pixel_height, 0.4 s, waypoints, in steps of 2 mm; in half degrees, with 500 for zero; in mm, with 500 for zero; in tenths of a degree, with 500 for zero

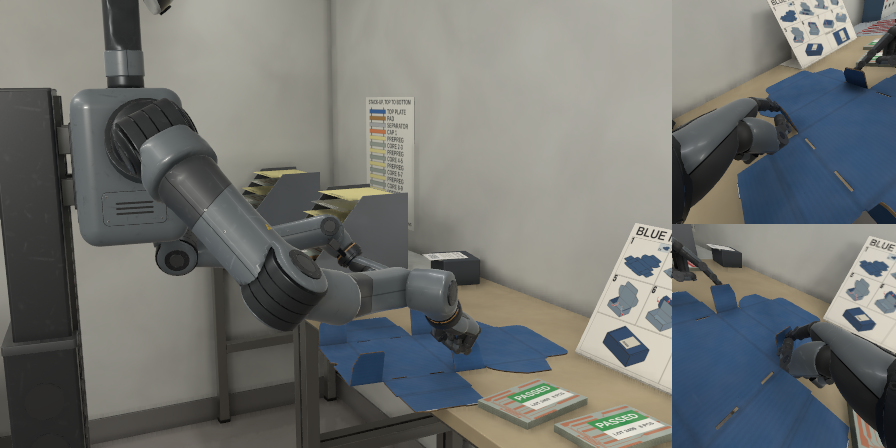R 199 496 1311, -18 92 34, 80 -6 59, 0, tips 35 77 94, 30 117 118, 6 41 65, -13 37 59. L 103 489 1584, 11 93 -36, -99 8 -9, 0, tips 35 -77 94, 31 -126 112, 6 -41 65, -13 -37 59. Base. Camera 1344, 0 18 98, 100 2 0

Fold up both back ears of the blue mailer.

R437357415500490501500t500500500i499493502m500500500r500500501 L388322415500511504500t500500500i498518509m500500500r500500501 B500500499
